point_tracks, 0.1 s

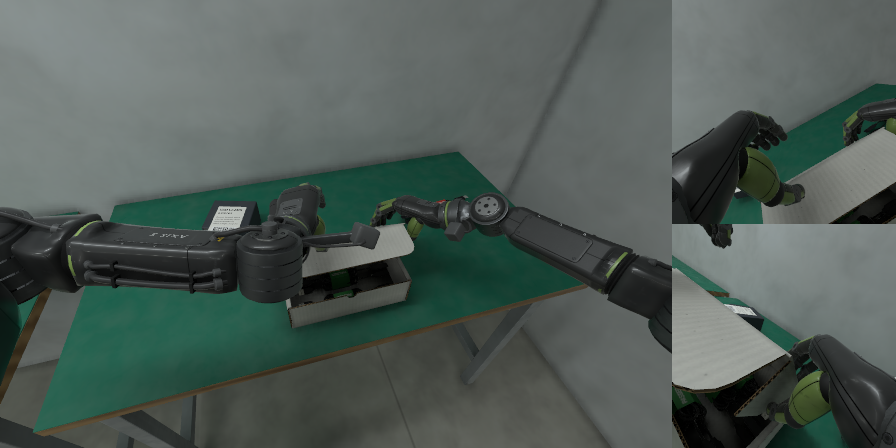R 112 22 700, -50 59 64, -62 -76 21, 48, tips 14 16 125, 21 80 126, 4 78 125, -12 72 122, -27 75 109. L -27 1 539, 21 30 93, 13 93 -33, 64, tips 15 -7 125, 21 -86 126, 4 -87 125, -13 -87 122, -27 -89 109. Base. Head -3 44. Camera 634, 0 -71 -70
0: (420.3, 199.3, 0.624)
1: (394.4, 244.6, 0.693)
2: (374.7, 221.5, 0.708)
3: (0.014, 0.016, 0.125)
4: (0.021, 0.080, 0.126)
5: (0.004, 0.078, 0.125)
6: (-0.012, 0.072, 0.122)
7: (-0.027, 0.075, 0.109)
10: (297.3, 197.1, 0.427)
11: (322.6, 246.5, 0.525)
12: (316.9, 201.4, 0.553)
13: (0.015, -0.007, 0.125)
14: (0.021, -0.086, 0.126)
15: (0.004, -0.087, 0.125)
16: (-0.013, -0.087, 0.122)
17: (-0.027, -0.089, 0.109)
base: (0.000, 0.000, 0.000)
head: (-0.051, 0.774)

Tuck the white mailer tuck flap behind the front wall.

0: (420.5, 200.0, 0.624)
1: (394.3, 244.9, 0.694)
2: (375.3, 222.6, 0.708)
3: (0.015, 0.016, 0.125)
4: (0.020, 0.077, 0.126)
6: (-0.013, 0.072, 0.122)
7: (-0.027, 0.074, 0.109)
10: (327.4, 202.0, 0.434)
11: (345.5, 249.4, 0.533)
12: (337.6, 205.0, 0.560)
15: (0.004, -0.086, 0.125)
